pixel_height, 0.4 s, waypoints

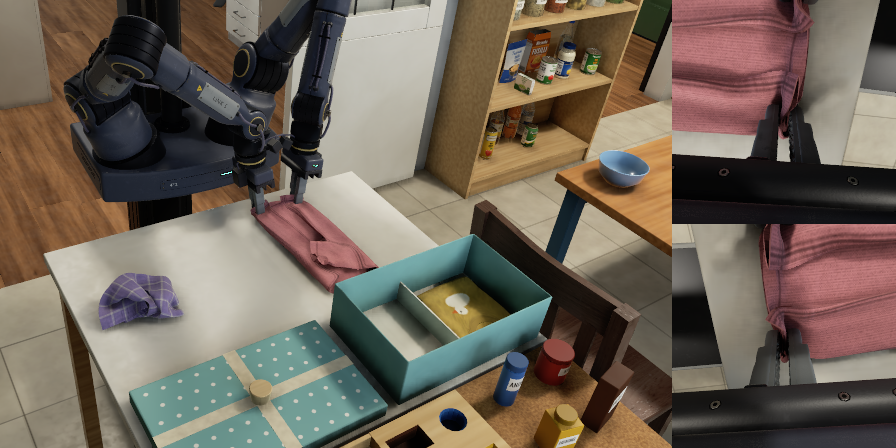R -89 929 1332, 15 99 0, 56 -8 -83, 8. L -2 929 1388, -6 99 -14, -55 8 83, 9. Base. Camera 945, 6 58 81, 99 -10 0

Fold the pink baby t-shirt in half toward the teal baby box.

R258208014500500500495 L296197014500500500495 B500500500
